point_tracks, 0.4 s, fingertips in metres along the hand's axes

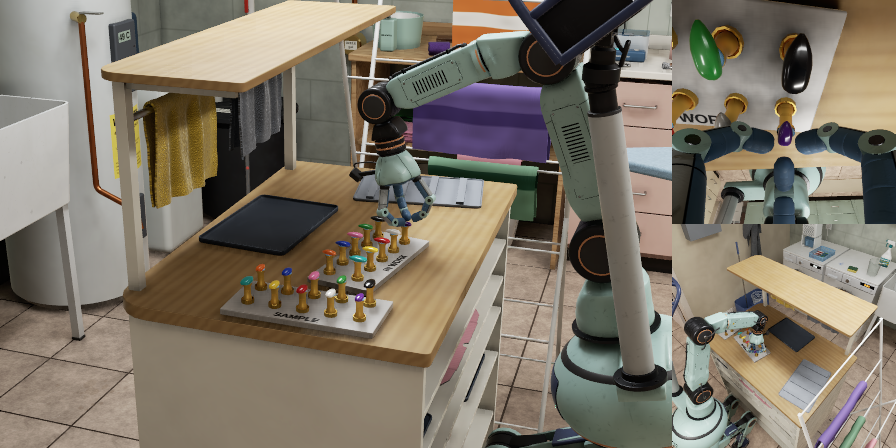R 148 -3 1931, 24 94 25, 78 -34 52, 19, tips 0 -18 133, 16 10 133, -14 8 131. Base. Camera 1600, 0 -93 -36
0: (394.5, 165.3, 1.901)
1: (400.8, 224.8, 1.921)
2: (415.0, 218.3, 1.942)
3 thumb: (0.000, -0.018, 0.133)
4 index: (0.016, 0.010, 0.133)
5 middle: (-0.014, 0.008, 0.131)
base: (0.000, 0.000, 0.000)

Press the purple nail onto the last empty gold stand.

0: (394.6, 159.4, 1.898)
1: (400.6, 219.2, 1.917)
2: (415.3, 212.5, 1.938)
5 middle: (-0.015, 0.009, 0.132)
